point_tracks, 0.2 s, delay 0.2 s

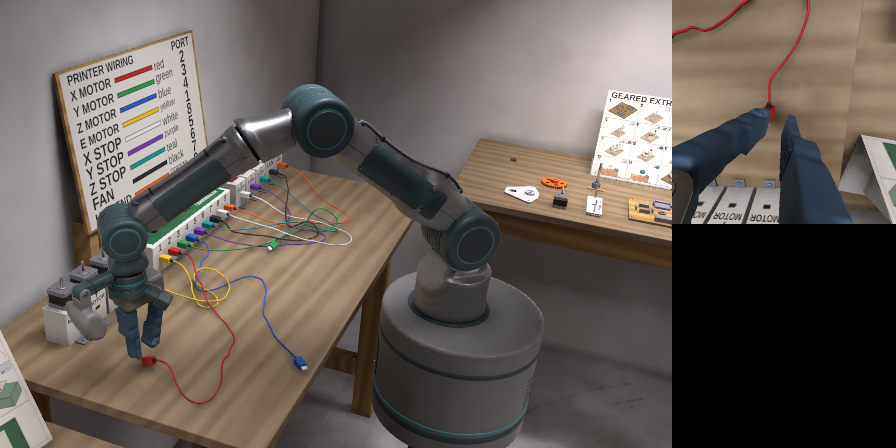R -364 228 1328, -3 87 49, -64 36 -68, 19. Base. Camera 1701, 7 -90 -43
0: (129.1, 293.9, 1.269)
1: (144.7, 342.9, 1.341)
2: (127.1, 353.1, 1.314)
base: (0.000, 0.000, 0.000)

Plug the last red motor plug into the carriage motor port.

0: (125.2, 306.2, 1.262)
1: (141.3, 350.5, 1.342)
2: (127.5, 363.7, 1.313)
